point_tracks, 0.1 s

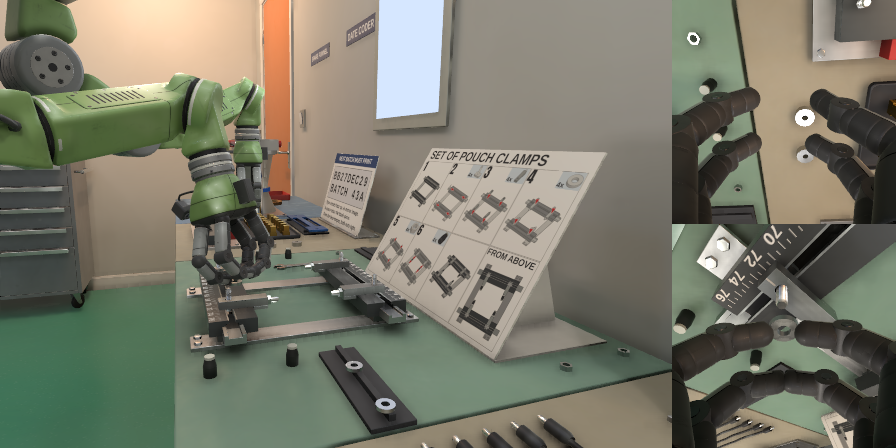R -128 80 627, 27 96 3, 43 -15 89, 12, tips 18 -14 131, 18 15 131, -18 6 130, -18 -6 130. L -218 -57 1123, -1 99 17, -25 -17 95, 33, tips 18 25 147, 18 -24 147, -18 -24 146, -18 25 147. Base. Camera 273, 1 -98 -18
0: (219.7, 197.5, 0.623)
1: (236.3, 283.3, 0.613)
2: (250.5, 277.1, 0.641)
3: (0.018, -0.014, 0.131)
4: (0.018, 0.015, 0.131)
5: (-0.018, 0.006, 0.130)
6: (-0.018, -0.006, 0.130)
10: (246.7, 151.8, 1.102)
11: (247.2, 199.0, 1.148)
12: (248.6, 201.6, 1.097)
13: (0.018, 0.025, 0.147)
14: (0.018, -0.024, 0.147)
15: (-0.018, -0.024, 0.146)
16: (-0.018, 0.025, 0.147)
base: (0.000, 0.000, 0.000)

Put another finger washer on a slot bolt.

0: (212.9, 199.1, 0.629)
1: (231.4, 283.0, 0.624)
2: (240.3, 279.3, 0.642)
3: (0.018, -0.009, 0.129)
4: (0.018, 0.007, 0.128)
5: (-0.018, 0.000, 0.128)
6: (-0.018, -0.001, 0.127)
10: (246.6, 151.8, 1.102)
11: (247.2, 199.0, 1.149)
12: (248.5, 201.6, 1.097)
14: (0.018, -0.025, 0.147)
15: (-0.018, -0.024, 0.147)
16: (-0.018, 0.024, 0.147)
